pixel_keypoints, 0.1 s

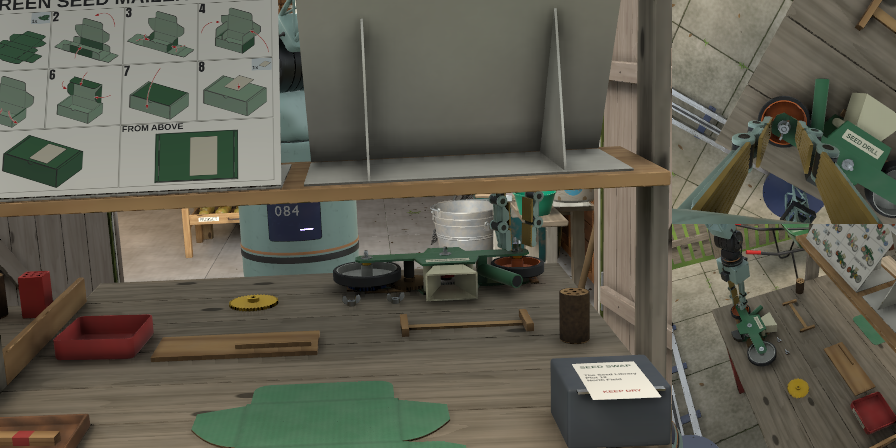R 340 20 1866, 5 98 21, -92 13 -36, 41. Camera 1363, -5 -98 -21

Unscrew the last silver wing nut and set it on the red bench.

R677421500695512497662516504
